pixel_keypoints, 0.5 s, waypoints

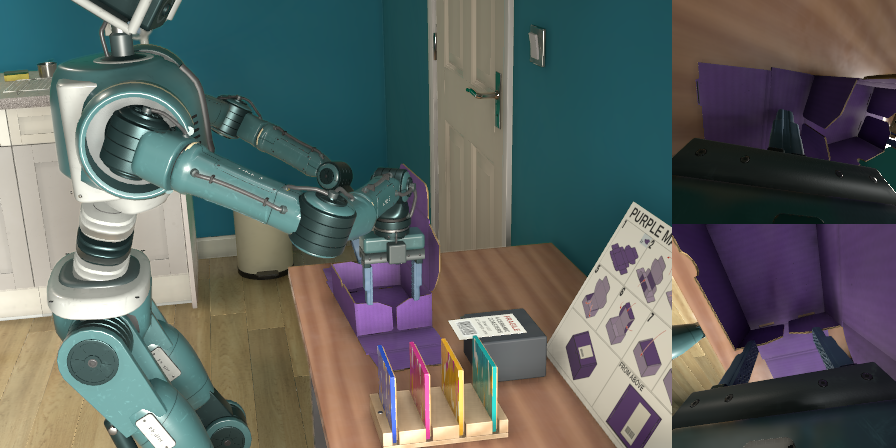R 103 130 1723, 3 95 32, 98 -9 16, 76. L 62 93 1997, 31 94 -13, 7 -16 -98, 0. Base. Camera 1520, -5 -95 -32

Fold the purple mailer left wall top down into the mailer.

R554526503527621502580614503 L509471516521552524520551527 B500500500
